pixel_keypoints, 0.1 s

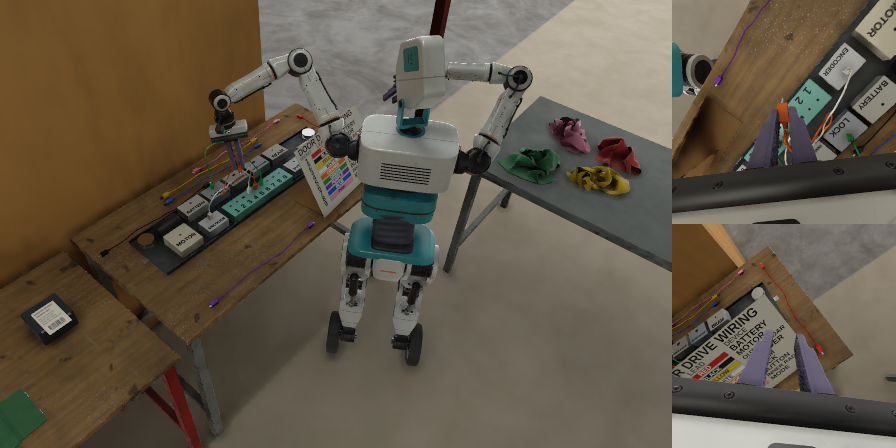R 214 -496 2072, -46 19 87, 89 13 44, 31. L -354 -214 1914, 14 77 62, -98 18 0, 14. Base. Camera 1496, 5 -69 -72

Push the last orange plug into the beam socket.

R570293500547309500558314500 L402354518407395523413394523 B500500500
